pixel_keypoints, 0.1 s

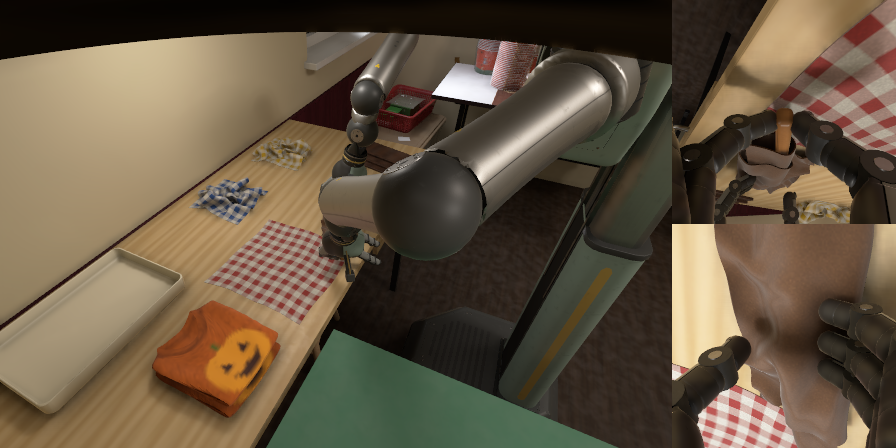R 11 -52 1042, -22 73 64, 97 23 8, 45, tips 0 -32 145, 23 31 147, 0 31 147, -23 31 146. L 15 76 909, 0 39 92, -100 8 -4, 6, tips 0 13 144, 23 -84 143, 0 -11 145, -23 -87 141. Base. Camera 1446, 1 -77 -64

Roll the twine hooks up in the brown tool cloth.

R514420502491468501515477502t500500500i500499500m500504501r500504502 L502518501499545502506544500t500484493i500495496m500524487r500497499 B500500500
